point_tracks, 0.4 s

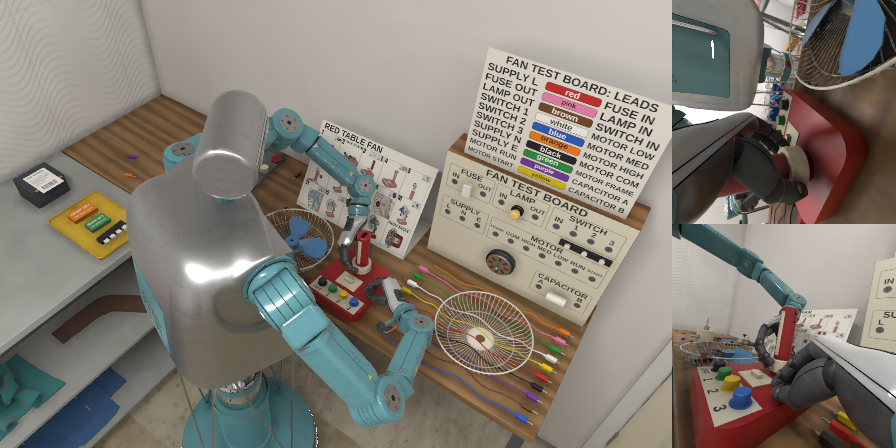R 93 191 1540, -60 12 79, 13 -96 24, 0, tips 15 41 124, 22 50 125, 4 50 124. L 70 113 1599, 40 87 30, 69 -50 52, 50, tips 15 -12 124, 22 -77 125, 3 -77 125. Base. Camera 1281, 2 -70 -71
0: (397.5, 289.7, 1.446)
1: (367.7, 294.4, 1.538)
2: (368.5, 287.3, 1.543)
3: (0.015, 0.041, 0.124)
4: (0.022, 0.050, 0.125)
5: (0.004, 0.050, 0.124)
10: (342.5, 226.0, 1.563)
11: (366.7, 255.2, 1.617)
12: (350.8, 267.9, 1.580)
13: (0.015, -0.012, 0.124)
14: (0.022, -0.077, 0.125)
15: (0.003, -0.077, 0.125)
base: (0.000, 0.000, 0.000)

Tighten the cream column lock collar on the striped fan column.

0: (397.3, 290.2, 1.448)
1: (367.6, 295.0, 1.540)
2: (368.3, 288.0, 1.545)
3: (0.015, 0.043, 0.123)
4: (0.021, 0.048, 0.124)
10: (344.4, 225.0, 1.568)
11: (366.4, 256.7, 1.613)
12: (352.7, 266.0, 1.587)
13: (0.015, -0.022, 0.124)
14: (0.021, -0.069, 0.124)
15: (0.004, -0.073, 0.124)
